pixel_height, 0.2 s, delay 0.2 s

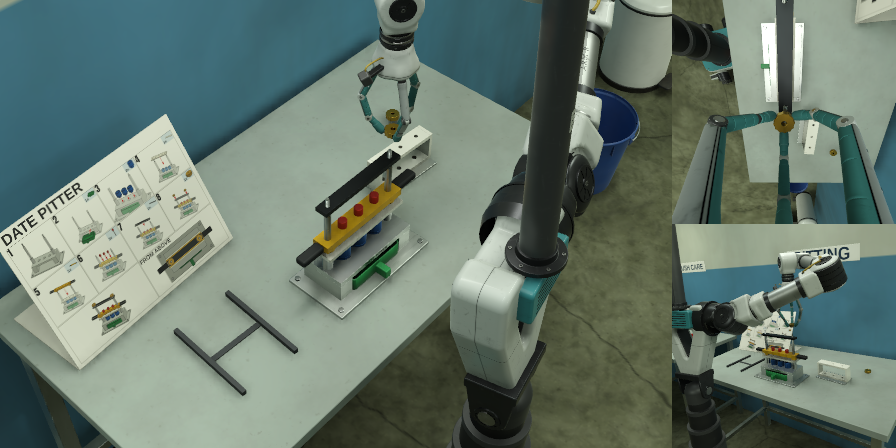R 106 1203 1347, 1 100 0, -30 0 96, 27, tips 0 -20 199, 18 10 199, -17 10 199. Base. Camera 1503, 0 74 68, 100 0 0

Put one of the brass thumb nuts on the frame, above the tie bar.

R390129300500499501485t500508498i491495497m509492496 B500500500
